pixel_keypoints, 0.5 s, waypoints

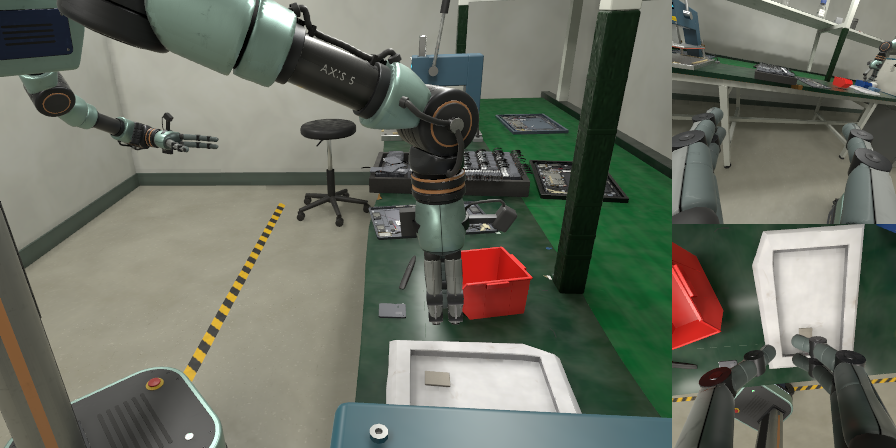R 137 102 604, 13 91 39, -16 40 -90, 17, tips 0 -18 145, 12 16 147, -12 16 147. L -413 -237 1454, 93 20 -30, -34 27 -90, 126, tips 0 75 145, 12 -74 147, -12 -74 147. Camera 1191, -4 -91 -41

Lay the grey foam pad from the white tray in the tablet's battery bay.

R595530448592646462591678454t500500500i500501500m500501500 L331374500
